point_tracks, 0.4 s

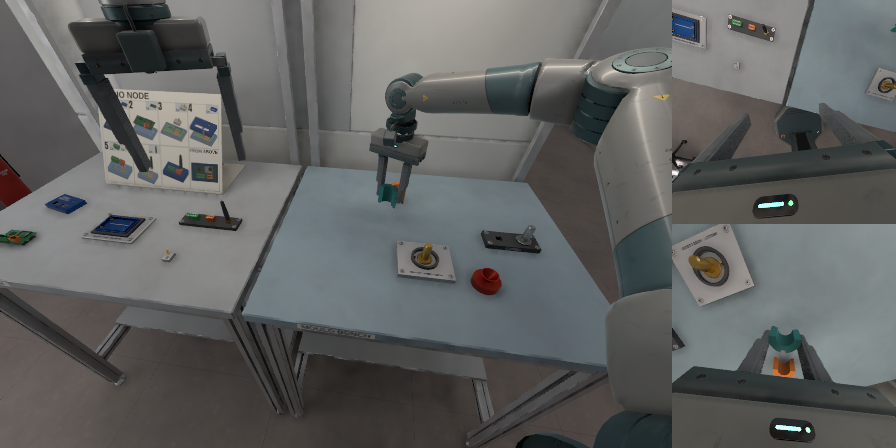R 149 -83 745, 0 74 67, -81 -39 43, 49. L -217 -104 410, 0 75 67, 97 -16 18, 128. Camera 518, 0 -74 -67
0: (395.6, 153.1, 0.665)
1: (400.5, 197.3, 0.731)
2: (378.0, 188.8, 0.760)
10: (157.4, 64.7, 0.330)
11: (242.4, 149.0, 0.424)
12: (138.1, 160.5, 0.397)

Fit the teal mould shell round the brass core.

0: (406.0, 158.1, 0.616)
1: (408.5, 200.4, 0.696)
2: (386.9, 200.5, 0.695)
10: (157.2, 64.6, 0.330)
11: (242.3, 149.0, 0.424)
12: (137.9, 160.6, 0.396)
